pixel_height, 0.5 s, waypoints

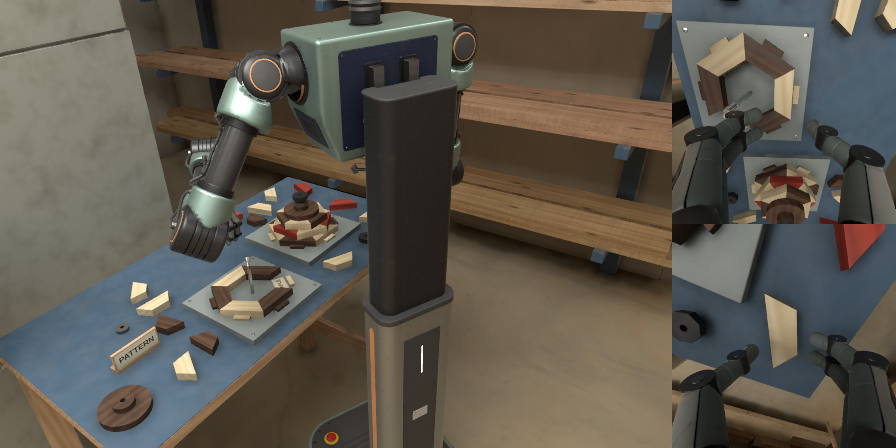R 91 814 1541, 0 100 0, 18 0 98, 55, tips 0 -37 145, 12 35 146, -12 35 146. L -339 702 1190, 0 100 0, -80 0 60, 48, tips 0 33 146, 12 -32 147, -12 -32 147. Base. Camera 883, -3 50 87, 100 6 0

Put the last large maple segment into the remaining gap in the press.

R376208044500500500501t500500500i500500500m500500500 L222233181500500500501t500500500i500500500m500500500 B500500500
